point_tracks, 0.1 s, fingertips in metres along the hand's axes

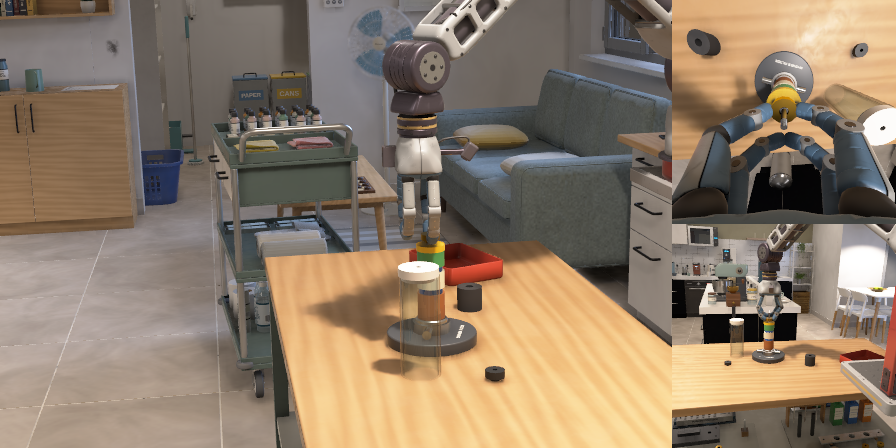R 126 12 1650, 3 97 23, 5 23 -97, 22, tips 19 -19 146, 18 19 146, -18 6 142, -18 -5 142. Camera 572, -3 -97 -23
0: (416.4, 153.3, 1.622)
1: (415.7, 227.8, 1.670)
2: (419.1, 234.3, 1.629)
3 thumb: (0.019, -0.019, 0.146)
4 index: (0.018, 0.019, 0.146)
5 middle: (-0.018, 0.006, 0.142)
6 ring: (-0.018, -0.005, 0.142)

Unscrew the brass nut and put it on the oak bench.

0: (419.6, 154.2, 1.613)
1: (414.9, 230.8, 1.652)
2: (426.4, 234.0, 1.630)
3 thumb: (0.019, -0.003, 0.140)
4 index: (0.018, -0.004, 0.137)
5 middle: (-0.018, -0.002, 0.138)
6 ring: (-0.018, 0.002, 0.138)
